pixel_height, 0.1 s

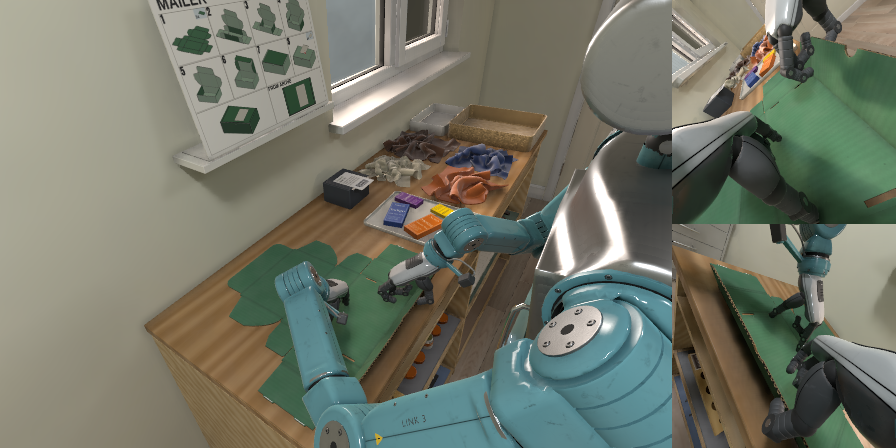R 121 643 588, 2 100 -1, -99 2 16, 26, tips 16 19 106, 16 76 107, 6 43 74. L -37 673 580, -1 100 0, -43 -1 -90, 68, tips 15 9 124, 15 -104 124, 6 -44 74. Base. Camera 686, -3 58 82, 100 6 0

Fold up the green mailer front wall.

R399299047494505492498t499501499i499500501m499500500 L336323000500500499487t498491502i501492495m500500499 B500500500
